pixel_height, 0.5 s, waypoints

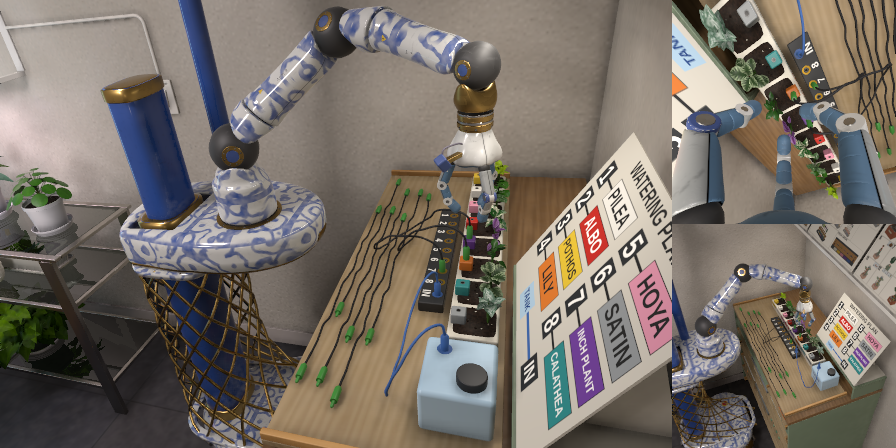R 203 441 788, 0 100 -2, -20 2 98, 48, tips 0 -37 147, 25 14 147, -25 14 147. Base. Camera 661, -6 50 87, 99 11 0

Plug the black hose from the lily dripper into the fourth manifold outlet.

R472205219500500500487t500493500i489493500m512493500 B500500500
